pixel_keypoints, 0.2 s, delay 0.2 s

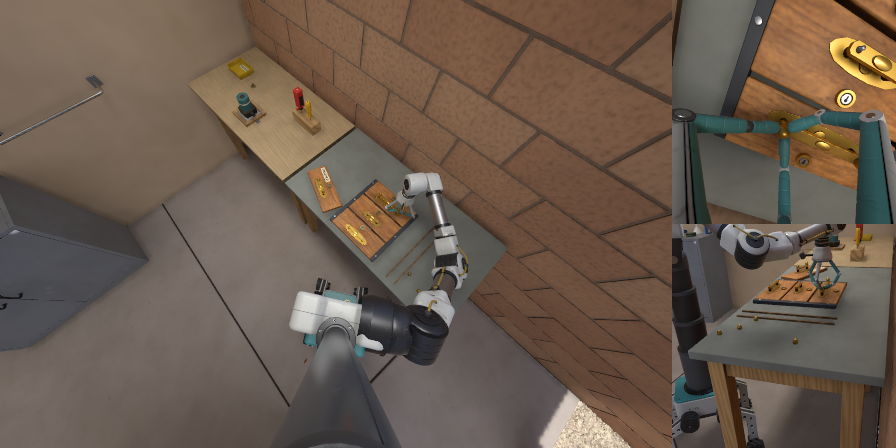R 327 -65 1200, 0 36 93, -63 -72 28, 13, tips 0 -13 167, 11 6 168, -11 7 167. Base. Camera 1125, 0 -36 -93

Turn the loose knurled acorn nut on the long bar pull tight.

R566465500565481503555480497t500496500i503501500m496501500 B500500500
